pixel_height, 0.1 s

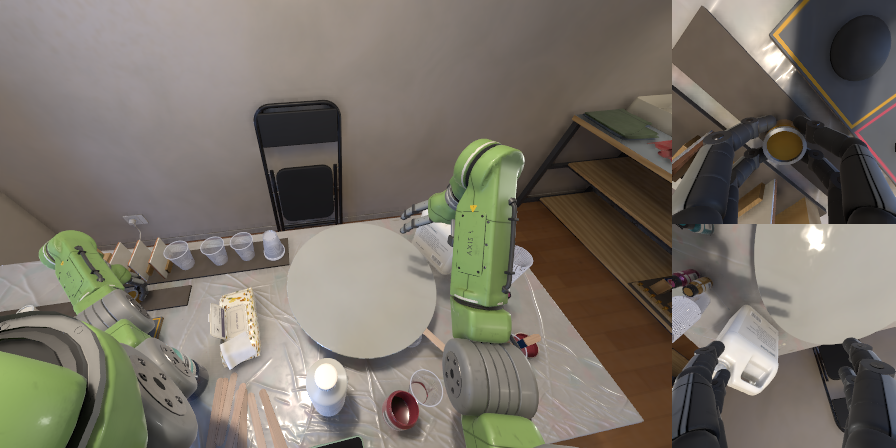R 244 481 412, 3 94 34, -99 -2 14, 126, tips 18 -74 147, 18 74 147, -18 74 147, -18 -74 147. L -624 745 348, 0 100 0, -58 0 -81, 18, tips 19 17 145, 18 -16 145, -18 -17 145, -18 18 146. Base. Camera 784, 0 75 66, 100 0 0

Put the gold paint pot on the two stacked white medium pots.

R434225304 L124301063500493500485t500498500i500504499m500504499r500495499
